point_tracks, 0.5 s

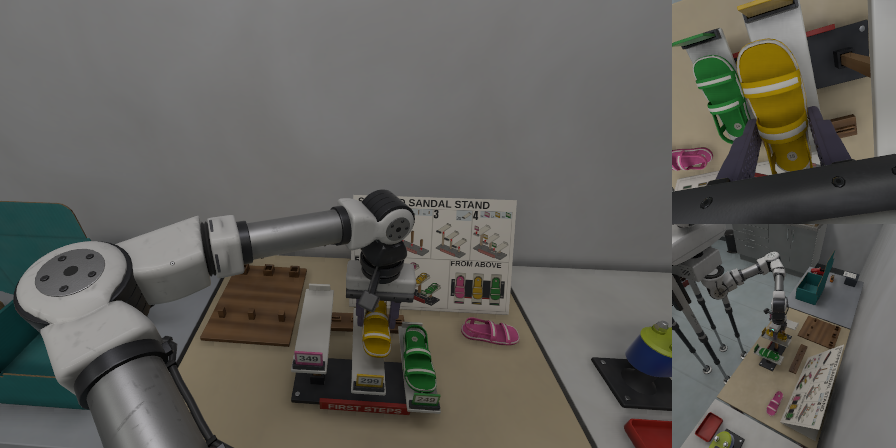R 74 176 591, 1 83 55, -99 -5 9, 46. Base. Camera 671, 0 -83 -56
0: (379.9, 269.3, 0.525)
1: (393.4, 319.7, 0.588)
2: (357.3, 317.0, 0.594)
base: (0.000, 0.000, 0.000)

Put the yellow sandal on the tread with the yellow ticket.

0: (372.0, 278.3, 0.541)
1: (385.3, 326.1, 0.605)
2: (350.9, 324.0, 0.609)
